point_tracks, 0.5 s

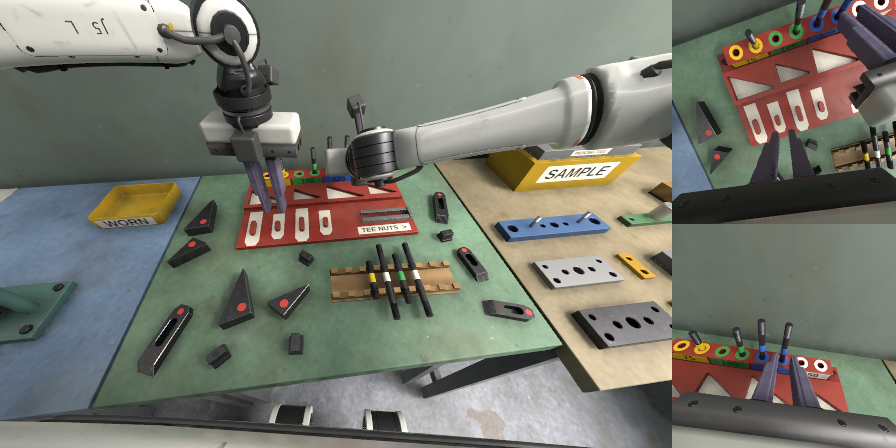R 32 -148 563, -9 -20 97, 99 -9 7, 21. L -119 -37 433, 0 67 75, 100 4 -3, 18. Base. Head 3 48. Camera 393, 0 -67 -74
0: (356.6, 161.1, 0.446)
1: (339.8, 164.7, 0.562)
2: (355.9, 163.7, 0.565)
10: (257.3, 146.6, 0.343)
11: (283.1, 204.1, 0.432)
12: (263.7, 203.4, 0.434)
base: (0.000, 0.000, 0.000)
head: (0.051, 0.836)

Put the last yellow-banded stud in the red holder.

0: (397.6, 167.0, 0.367)
1: (372.0, 188.5, 0.485)
2: (389.3, 188.0, 0.486)
10: (263.3, 148.3, 0.344)
11: (287.5, 206.8, 0.430)
12: (268.0, 206.2, 0.431)
head: (0.049, 0.836)
